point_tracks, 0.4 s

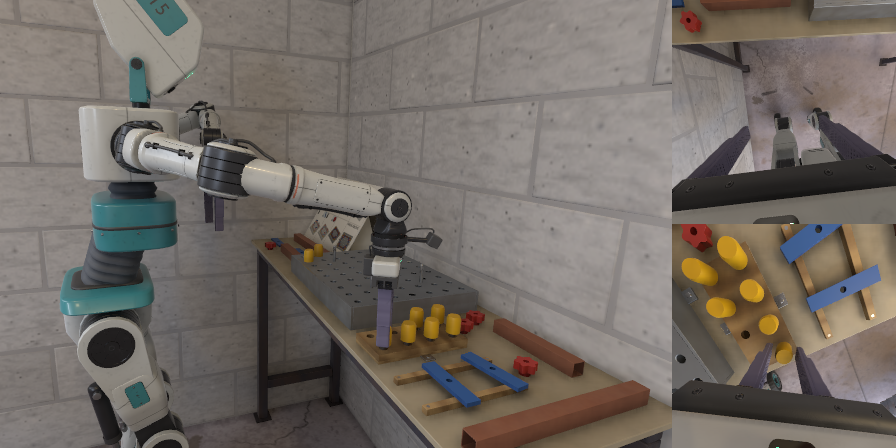R 95 218 846, -3 98 19, -20 18 -96, 43. L -382 -4 1335, -3 98 19, 48 19 -86, 128. Base. Camera 424, 3 -98 -19
0: (386.1, 275.2, 0.823)
1: (384.5, 326.6, 0.876)
2: (381.6, 340.3, 0.815)
10: (212.2, 183.5, 1.312)
11: (218.7, 226.3, 1.271)
12: (207.8, 217.7, 1.398)
base: (0.000, 0.000, 0.000)

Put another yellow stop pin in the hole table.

0: (386.2, 275.4, 0.822)
1: (383.5, 331.2, 0.855)
2: (382.6, 335.6, 0.836)
